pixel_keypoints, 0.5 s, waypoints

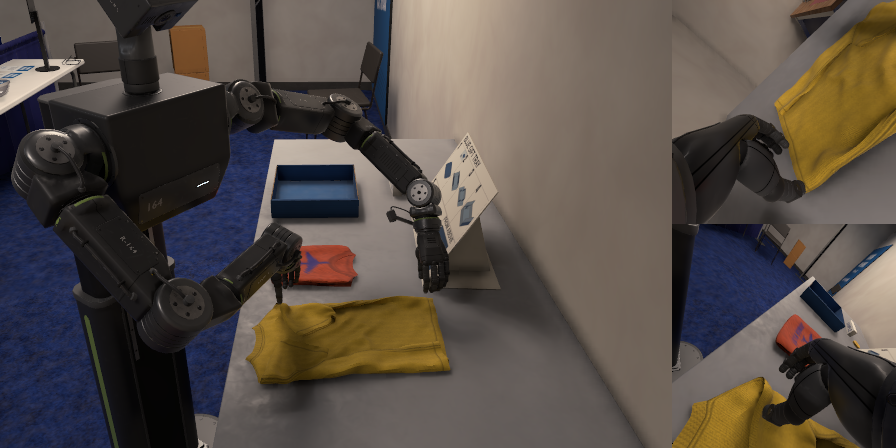R -125 152 1312, 0 89 46, -3 -46 89, 44, tips 12 11 105, 17 68 106, 3 67 105, -10 68 102, -23 70 92. L 205 133 1348, 0 89 46, -13 -46 88, 44, tips 13 -11 104, 18 -68 105, 4 -68 105, -11 -68 102, -23 -70 92. Base. Camera 808, 1 -89 -46

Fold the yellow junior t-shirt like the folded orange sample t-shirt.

R448554529450633527451606530t500501500i500500500m500500500l500500500 L589542526580595527589621523t500500500i500500500m500500500l500500500 B500500500
